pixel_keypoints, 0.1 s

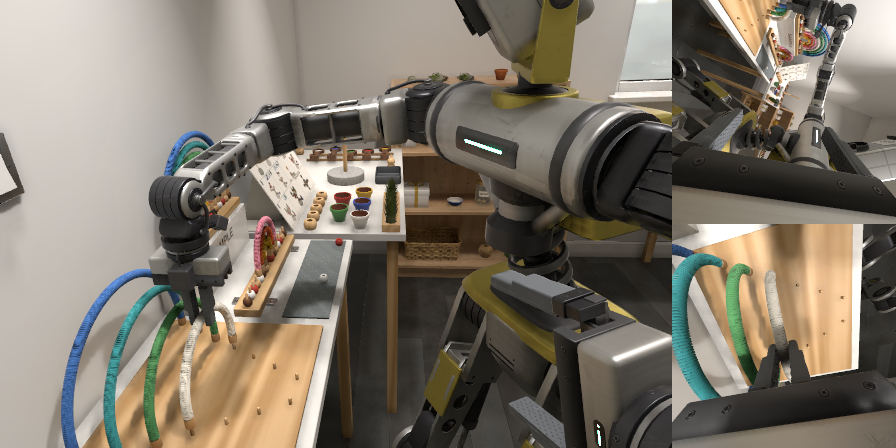R -219 152 726, 5 91 41, 99 1 -13, 15. L 154 105 373, -26 -15 96, -20 -96 -20, 110. Base. Camera 587, -5 -91 -42

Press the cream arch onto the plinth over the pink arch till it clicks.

R356510507363607505375608508 L813812500671577500689784500 B500500500
